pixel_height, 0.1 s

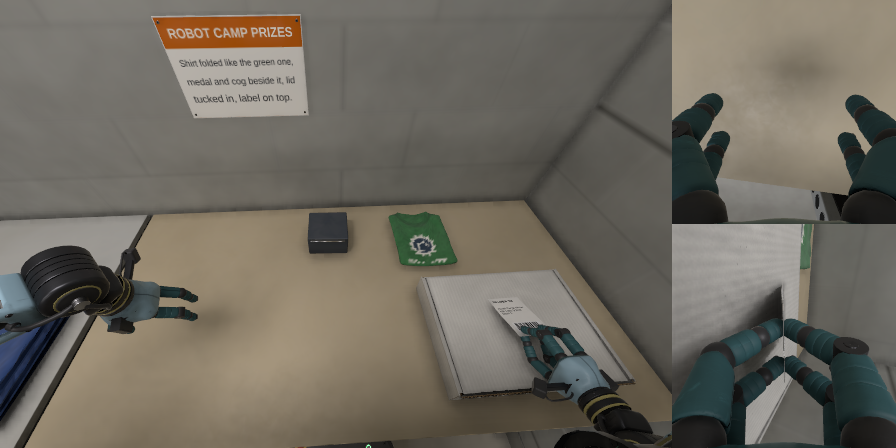R 420 568 191, -6 40 91, -2 -92 40, 0, tips 19 -6 130, 19 5 130, -19 6 130, -19 -5 130. L -350 512 210, -5 98 21, 98 0 21, 99, tips 19 58 131, 19 -57 132, -19 -58 131, -19 58 131. Base. Head -3 49. Camera 678, 0 75 66, 100 0 0

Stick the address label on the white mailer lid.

R533334104491500500500t500509495i500483491m500483491r500515492 L160312166500500500501t500500500i500499500m500501499r500500500 B500500500
